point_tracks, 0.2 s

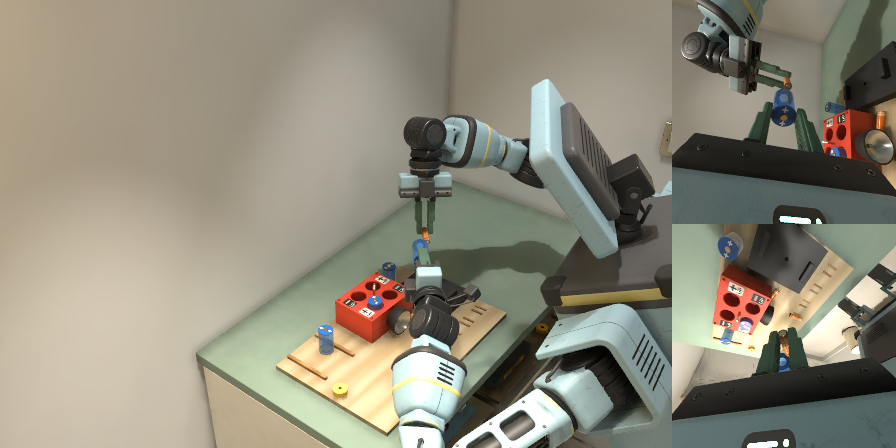R 195 9 1668, 2 97 23, 100 -3 0, 12. L 179 78 1571, -1 -54 84, 2 84 54, 32. Base. Camera 2031, -3 -84 -54
0: (423.8, 173.2, 1.641)
1: (416.3, 227.3, 1.668)
2: (431.1, 227.0, 1.668)
10: (427.8, 296.8, 1.471)
11: (420.9, 270.7, 1.585)
12: (421.9, 250.4, 1.557)
base: (0.000, 0.000, 0.000)

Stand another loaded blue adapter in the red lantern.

0: (422.0, 173.2, 1.639)
1: (417.1, 227.3, 1.667)
2: (426.2, 227.2, 1.666)
10: (427.8, 296.9, 1.470)
11: (421.2, 264.5, 1.577)
12: (421.6, 256.7, 1.566)
